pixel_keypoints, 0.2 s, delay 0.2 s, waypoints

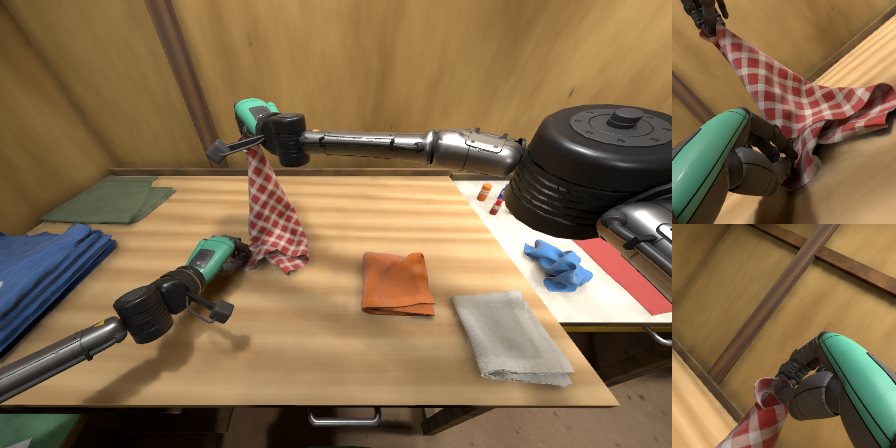R -197 -192 504, -40 12 91, -39 -92 -4, 0, tips 15 48 121, 20 59 126, 4 55 125, -13 51 122, -28 52 109. L -223 84 536, 11 26 96, -17 96 -24, 0, tips 15 -50 120, 24 -57 125, 4 -53 124, -13 -51 122, -28 -54 110. Base. Head 0 32. Camera 1262, 0 -75 -66

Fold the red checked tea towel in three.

R415325499414377499410365499t505524487i500479491m500491495r500500500l500501500 L373540500406557499408544500t505480488i496519492m501507497r500501500l500502500 B500499500 E500500
